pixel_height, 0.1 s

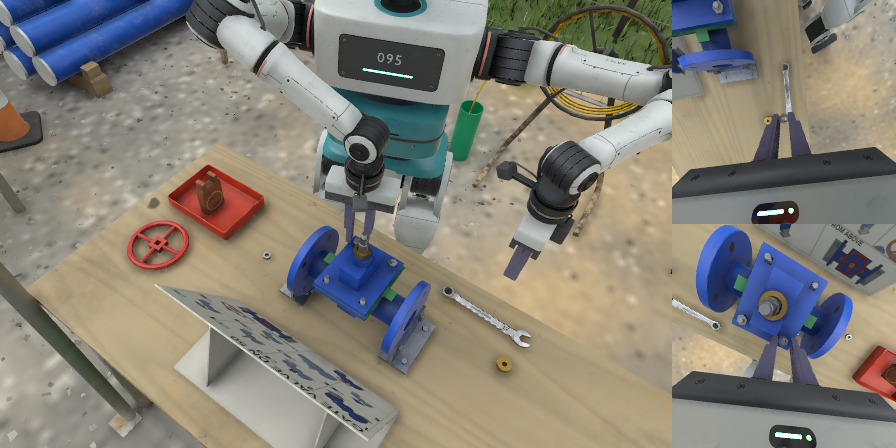R 65 788 602, 0 100 0, -96 0 27, 23. L 351 744 502, 0 100 0, 58 0 81, 16. Base. Camera 962, 2 78 63, 100 -3 0

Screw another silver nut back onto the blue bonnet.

R357236174500446500500 L514267218500500500484 B500500500
